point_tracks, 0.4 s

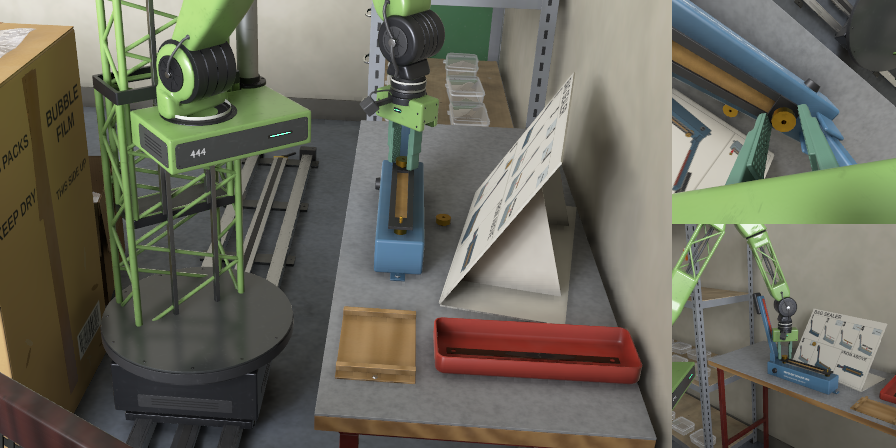R 124 -110 1670, -3 88 47, -69 -36 64, 36. Base. Camera 757, 2 -89 -46
0: (406.1, 102.4, 1.614)
1: (413.2, 168.5, 1.653)
2: (391.1, 159.1, 1.688)
base: (0.000, 0.000, 0.000)

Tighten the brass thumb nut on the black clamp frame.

0: (406.2, 102.4, 1.615)
1: (417.1, 165.0, 1.667)
2: (387.0, 162.4, 1.674)
